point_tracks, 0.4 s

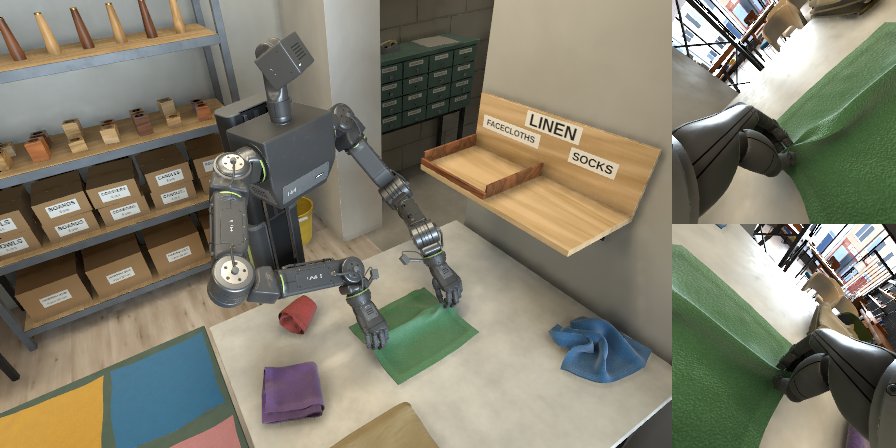R 109 302 1048, 11 83 54, 52 42 -74, 4, tips 14 34 102, 17 50 105, 3 52 105, -11 48 102, -23 50 92. L 303 220 1136, 10 83 55, -52 -42 74, 5, tips 13 -34 103, 18 -52 105, 3 -52 105, -11 -48 102, -23 -50 92. Base. Camera 907, -8 -81 -58
0: (374.3, 305.6, 0.983)
1: (374.0, 335.8, 1.057)
2: (379.6, 341.7, 1.039)
3: (0.014, 0.034, 0.102)
4: (0.017, 0.050, 0.105)
5: (0.003, 0.052, 0.105)
6: (-0.011, 0.048, 0.102)
7: (-0.023, 0.050, 0.092)
10: (444.1, 268.3, 1.070)
11: (439.0, 298.5, 1.145)
12: (445.5, 303.6, 1.126)
13: (0.013, -0.034, 0.103)
14: (0.018, -0.052, 0.105)
15: (0.003, -0.052, 0.105)
16: (-0.011, -0.048, 0.102)
17: (-0.023, -0.050, 0.092)
base: (0.000, 0.000, 0.000)

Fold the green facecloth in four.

0: (366.7, 286.8, 0.945)
1: (372.3, 325.0, 1.002)
2: (376.9, 329.0, 0.986)
3: (0.014, 0.040, 0.100)
4: (0.017, 0.044, 0.103)
5: (0.003, 0.050, 0.104)
6: (-0.011, 0.047, 0.102)
7: (-0.023, 0.048, 0.092)
10: (441.4, 250.8, 1.030)
11: (442.0, 287.9, 1.087)
12: (447.2, 291.1, 1.071)
13: (0.014, -0.042, 0.100)
14: (0.017, -0.046, 0.104)
15: (0.003, -0.050, 0.104)
